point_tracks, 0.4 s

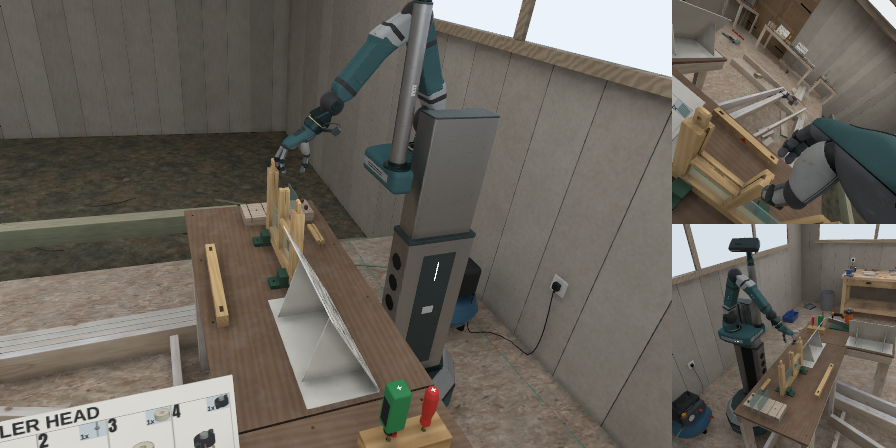R -136 -173 1452, -11 89 45, -94 6 -34, 44, tips 15 17 125, 21 77 126, 4 77 125. Base. Camera 929, 9 -87 -49
0: (294.6, 131.2, 1.399)
1: (301.8, 168.2, 1.463)
2: (282.1, 168.6, 1.441)
3: (0.015, 0.017, 0.125)
4: (0.021, 0.077, 0.126)
5: (0.004, 0.077, 0.125)
base: (0.000, 0.000, 0.000)

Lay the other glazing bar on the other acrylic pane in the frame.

0: (302.9, 122.3, 1.490)
1: (300.5, 156.7, 1.561)
2: (282.5, 152.5, 1.536)
5: (0.004, 0.077, 0.126)
